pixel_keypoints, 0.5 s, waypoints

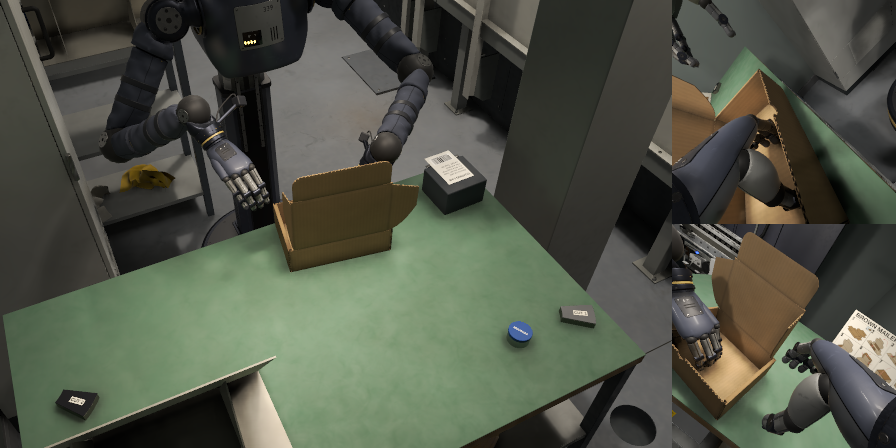R -187 -71 1460, 29 74 61, 56 38 -73, 78, tips 15 1 124, 21 93 125, 4 93 125, -13 94 121, -28 95 107. L 18 -13 1600, 3 77 63, 95 -21 22, 81, tips 14 1 125, 21 -96 126, 4 -94 125, -13 -97 121, -27 -95 107. Base. Camera 1150, 0 -70 -71

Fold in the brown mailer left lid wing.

R398391499408443500428466500t500500500i500500500m500500500r500500500l500500500 L505437505524489504489501505t501500499i500501500m500499500r500500500l499499499 B500500500
